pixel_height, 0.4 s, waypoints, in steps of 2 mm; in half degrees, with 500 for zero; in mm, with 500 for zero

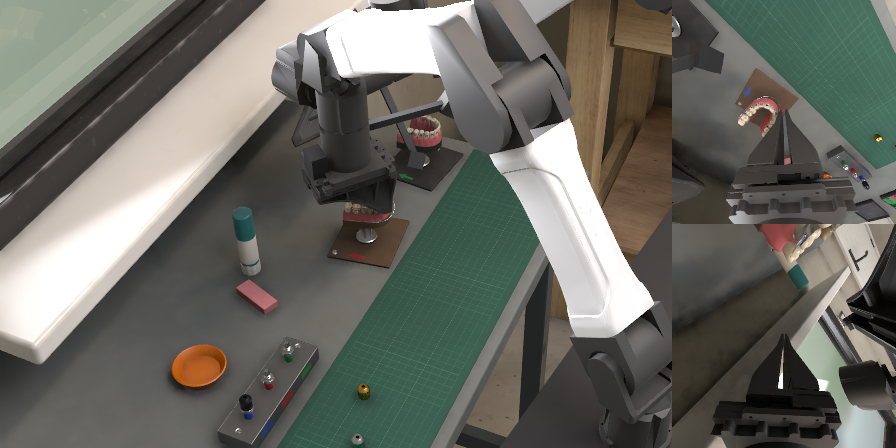R -103 795 1086, -90 14 -42, 22 -68 -70, 2. L -1 840 1001, 1 100 1, 38 1 -92, 4. Camera 1723, -5 65 75, 100 7 0

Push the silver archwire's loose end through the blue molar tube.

R301138464500500500501 L390184460503500502554
